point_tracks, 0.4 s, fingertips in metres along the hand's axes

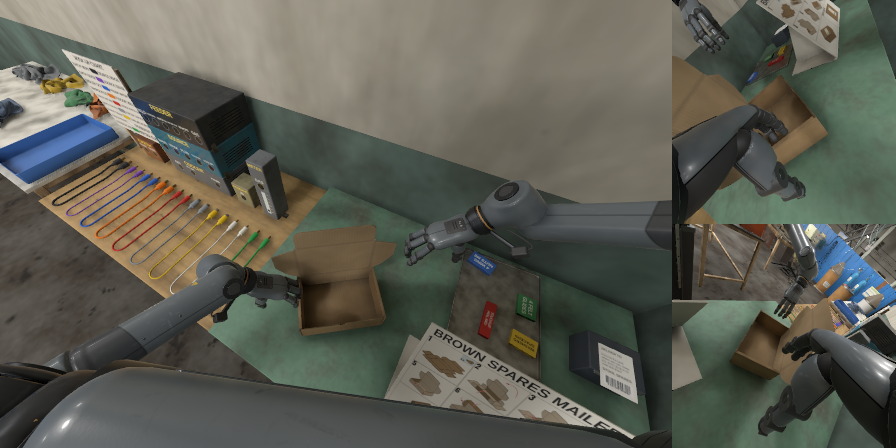R 246 87 617, 1 60 80, -100 -2 2, 96, tips 17 -11 122, 29 104 124, 6 105 125, -18 105 121. L -163 227 697, -1 60 80, -99 10 -9, 74, tips 16 -1 124, 28 -92 125, 6 -92 125, -17 -93 121. Base. Camera 1590, 0 -60 -80
0: (449.2, 229.7, 0.521)
1: (454.8, 257.7, 0.615)
2: (408.8, 256.6, 0.618)
3 thumb: (0.017, -0.011, 0.122)
4 index: (0.029, 0.104, 0.124)
5 middle: (0.006, 0.105, 0.125)
6 ring: (-0.018, 0.105, 0.121)
10: (269.8, 285.5, 0.601)
11: (261.8, 303.9, 0.693)
12: (295.0, 299.6, 0.702)
13 thumb: (0.016, -0.001, 0.124)
14 index: (0.028, -0.092, 0.125)
15 middle: (0.006, -0.092, 0.125)
16 ring: (-0.017, -0.093, 0.121)
base: (0.000, 0.000, 0.000)

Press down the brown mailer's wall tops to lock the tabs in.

0: (449.2, 229.7, 0.521)
1: (454.9, 257.8, 0.615)
2: (408.9, 256.6, 0.618)
4 index: (0.029, 0.105, 0.124)
5 middle: (0.006, 0.105, 0.124)
10: (271.4, 289.1, 0.618)
11: (260.8, 306.9, 0.709)
12: (298.3, 302.0, 0.719)
13 thumb: (0.016, 0.006, 0.124)
14 index: (0.028, -0.100, 0.125)
15 middle: (0.006, -0.100, 0.125)
16 ring: (-0.017, -0.100, 0.121)
